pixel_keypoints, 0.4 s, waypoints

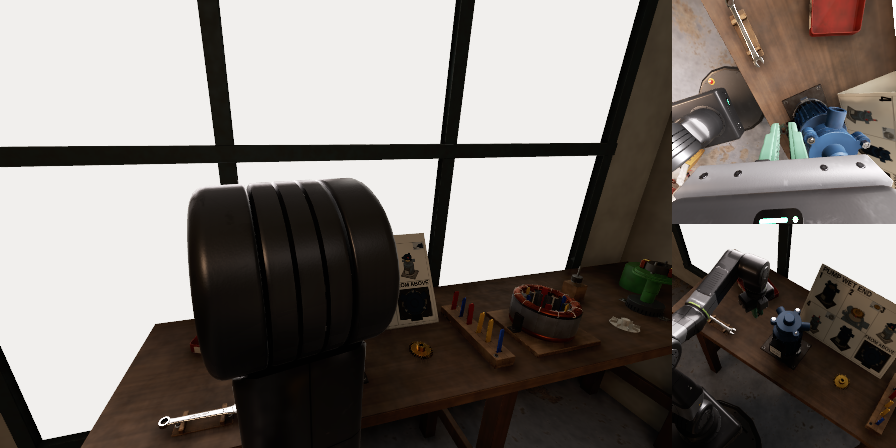R -98 176 590, 1 95 31, 11 -31 95, 12. Base. Camera 1350, 0 -95 -30

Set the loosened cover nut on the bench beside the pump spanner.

R432597510432673524440667494 B500500500
